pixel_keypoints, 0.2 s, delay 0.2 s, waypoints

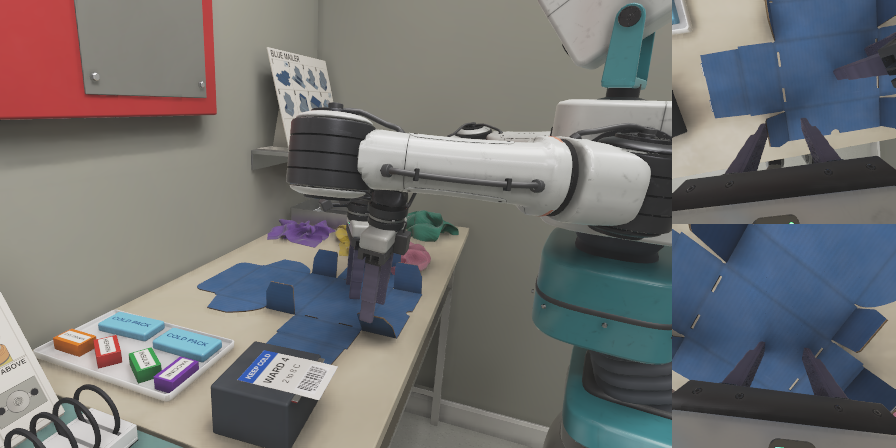R 40 146 1029, -9 96 26, -6 -27 96, 70. L 70 154 827, -10 93 36, 39 -30 87, 62. Base. Camera 429, 3 -96 -27

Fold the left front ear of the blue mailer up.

R521526503518611499514586506 L554518567551589557539613568 B500500501
